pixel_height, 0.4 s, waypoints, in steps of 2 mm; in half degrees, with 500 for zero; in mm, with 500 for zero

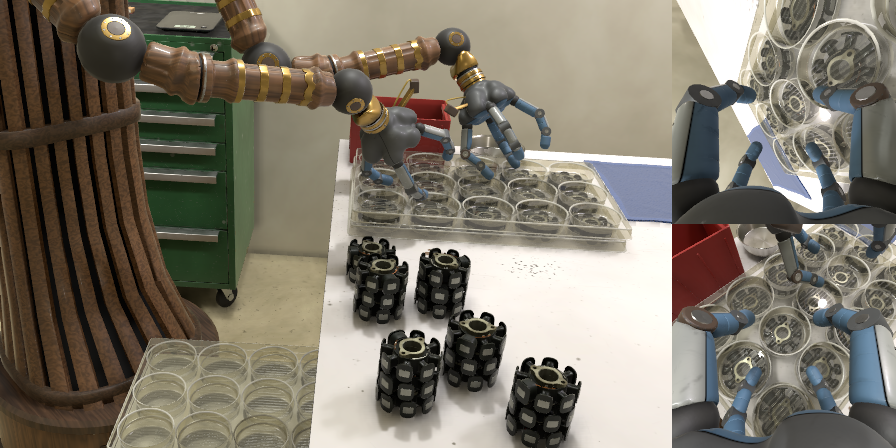R 197 625 1455, 54 70 47, 12 49 -86, 114, tips 0 -67 179, 66 0 179, 0 67 179, -69 1 179. L 417 618 1515, 50 69 -53, -84 52 -12, 112, tips 0 67 179, 65 0 178, 0 -65 179, -67 -1 178. Camera 1527, 2 47 88, 100 -5 0

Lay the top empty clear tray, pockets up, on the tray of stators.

R407141482500500500501t500501500i500500500m500500500r502499500 L506125485500500500501t500501500i501500500m500500500r500500500
